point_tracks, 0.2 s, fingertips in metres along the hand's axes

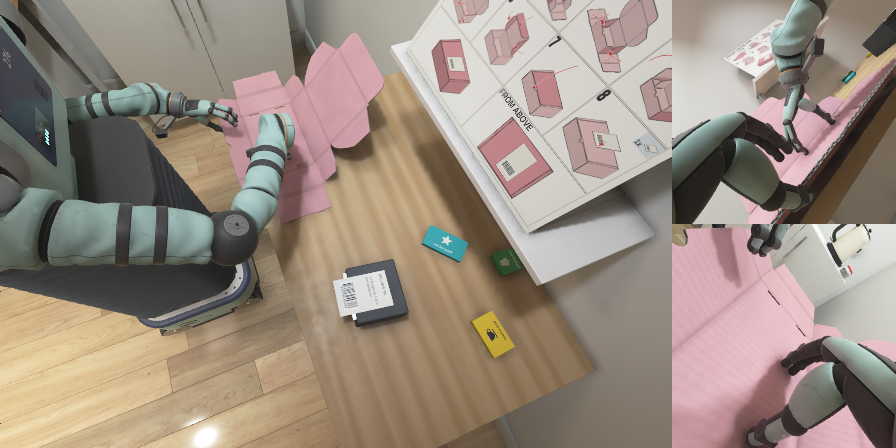R -138 -226 908, 13 35 93, -19 -91 37, 71, tips 12 -3 104, 18 81 105, 3 81 105. L -295 -270 892, 64 33 70, -77 20 61, 40, tips 14 -10 104, 18 -63 105, 3 -63 105. Base. Camera 1506, 1 -39 -92
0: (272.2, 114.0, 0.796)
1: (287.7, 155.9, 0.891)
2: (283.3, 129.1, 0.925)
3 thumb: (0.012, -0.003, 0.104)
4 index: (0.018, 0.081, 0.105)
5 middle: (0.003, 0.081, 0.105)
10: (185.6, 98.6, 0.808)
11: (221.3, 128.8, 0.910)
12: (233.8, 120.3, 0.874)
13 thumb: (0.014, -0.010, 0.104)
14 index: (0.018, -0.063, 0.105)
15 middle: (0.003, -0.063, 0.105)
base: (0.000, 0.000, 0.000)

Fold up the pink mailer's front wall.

0: (273.0, 117.8, 0.805)
1: (287.7, 156.5, 0.903)
2: (284.0, 134.1, 0.930)
3 thumb: (0.017, 0.003, 0.105)
4 index: (0.019, 0.079, 0.105)
10: (190.3, 90.6, 0.794)
11: (227.6, 121.2, 0.891)
12: (237.4, 114.4, 0.863)
13 thumb: (0.013, -0.018, 0.105)
